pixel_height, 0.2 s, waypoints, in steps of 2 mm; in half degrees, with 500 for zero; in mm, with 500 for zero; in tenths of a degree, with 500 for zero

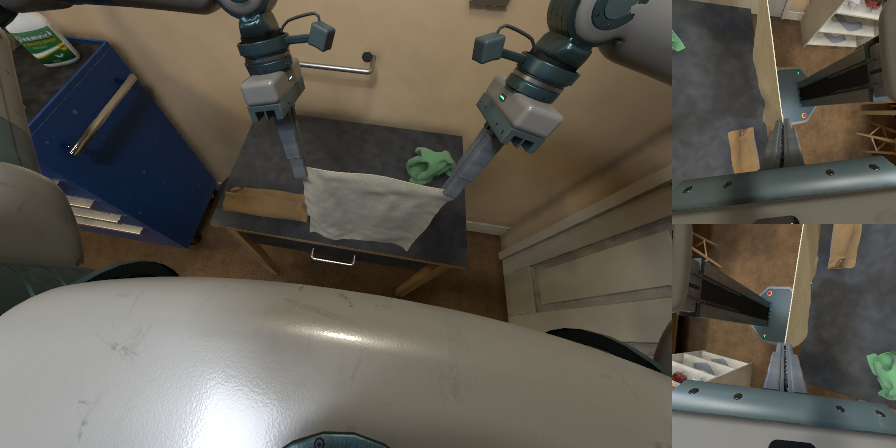R 207 375 239, -26 92 -29, 15 34 93, 2. L -66 380 284, 15 92 -37, -14 -34 -93, 2. Base. Camera 1471, 0 91 41, 100 0 0

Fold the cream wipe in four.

R450192545499500500501 L300173542499500500501 B500500500
